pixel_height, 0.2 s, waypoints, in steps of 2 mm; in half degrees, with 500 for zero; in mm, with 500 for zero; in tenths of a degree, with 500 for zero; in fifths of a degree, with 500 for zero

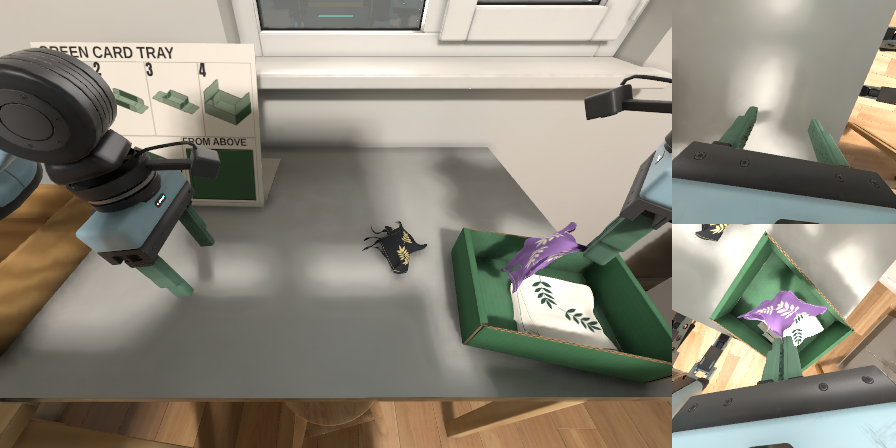R 300 225 180, 0 100 0, 73 0 68, 2. L -195 285 206, 14 99 0, 0 0 -100, 72. Base. Head 0 46. Camera 1148, 0 72 70, 100 0 0

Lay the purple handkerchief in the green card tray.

R590255454500500500503 B500500500
